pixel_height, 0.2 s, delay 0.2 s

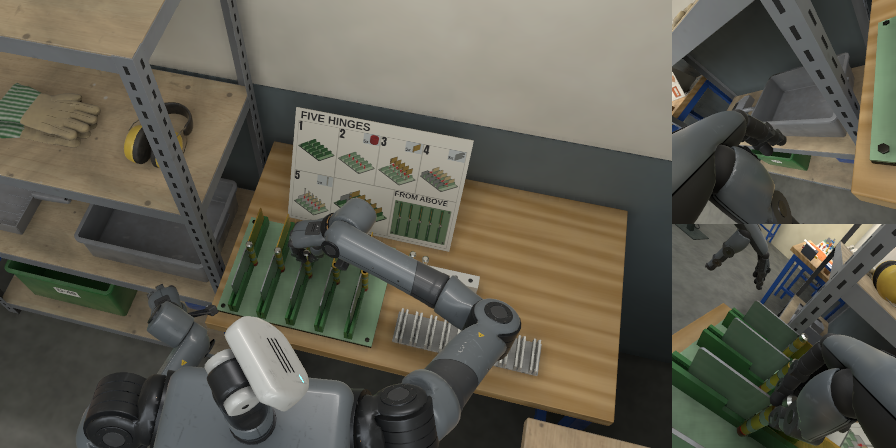R -109 1418 741, -3 100 2, -96 -3 26, 2, tips 17 38 124, 24 55 125, 6 58 125, -14 43 56. L -409 1481 626, 0 100 0, 48 0 -88, 96, tips 17 13 122, 29 -106 123, 6 -107 125, -18 -107 121. Base. Camera 1537, -3 86 50, 100 3 0

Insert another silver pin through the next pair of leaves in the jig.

R307256118500500500519t500488500i501512500m500511500r500499505 L178314056 B500500500
